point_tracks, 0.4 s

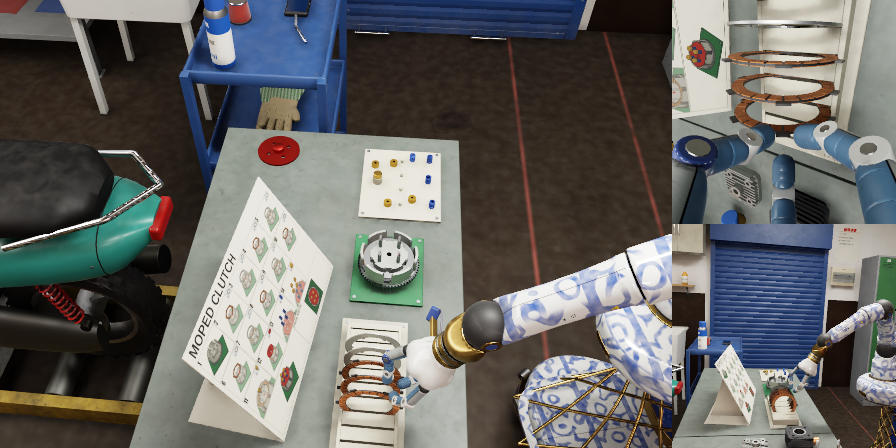R 106 285 1159, -48 53 70, 71 70 -5, 18, tips 0 -17 147, 15 9 146, -15 8 146. Base. Camera 1212, -1 -65 -76
0: (434.7, 358.3, 1.074)
1: (387.3, 376.8, 1.159)
2: (402.6, 392.0, 1.158)
3: (0.000, -0.017, 0.147)
4: (0.015, 0.009, 0.146)
5: (-0.015, 0.008, 0.146)
base: (0.000, 0.000, 0.000)

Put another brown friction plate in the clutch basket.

0: (424.5, 365.4, 1.096)
1: (378.2, 383.0, 1.180)
2: (393.3, 398.3, 1.179)
3: (0.000, -0.016, 0.146)
4: (0.014, 0.008, 0.146)
5: (-0.015, 0.009, 0.146)
